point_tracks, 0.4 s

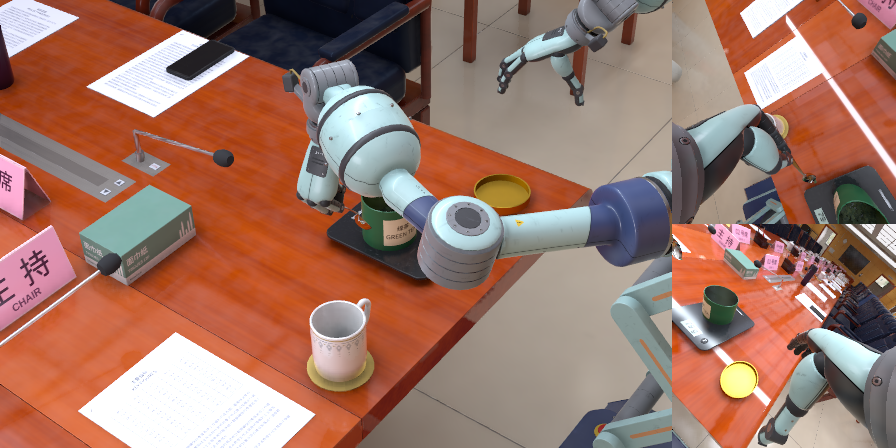R 358 -225 1958, 6 78 63, -91 -21 35, 96, tips 15 -21 117, 21 115 119, 4 116 120, -13 115 117. L -3 -36 1703, 33 38 86, 44 -87 22, 0, tips 16 -41 123, 17 -53 125, 7 -45 63, -10 -44 56. Camera 2041, -5 -78 -63
0: (543.7, 33.8, 1.883)
1: (572.2, 100.2, 1.938)
2: (507.4, 88.6, 1.978)
3: (0.015, -0.021, 0.117)
4: (0.021, 0.115, 0.119)
5: (0.004, 0.116, 0.120)
6: (-0.013, 0.115, 0.117)
10: (305.2, 165.9, 1.599)
11: (335.9, 193.7, 1.705)
12: (330.1, 205.1, 1.700)
13: (0.016, -0.041, 0.123)
14: (0.017, -0.053, 0.125)
15: (0.007, -0.045, 0.063)
16: (-0.010, -0.044, 0.056)

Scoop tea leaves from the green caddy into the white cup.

0: (543.8, 33.6, 1.882)
1: (572.4, 100.0, 1.938)
2: (507.5, 88.5, 1.978)
3: (0.015, -0.022, 0.118)
4: (0.021, 0.116, 0.119)
10: (325.5, 137.0, 1.676)
11: (353.0, 165.1, 1.782)
12: (347.7, 176.1, 1.778)
13: (0.020, -0.059, 0.116)
14: (0.020, -0.034, 0.116)
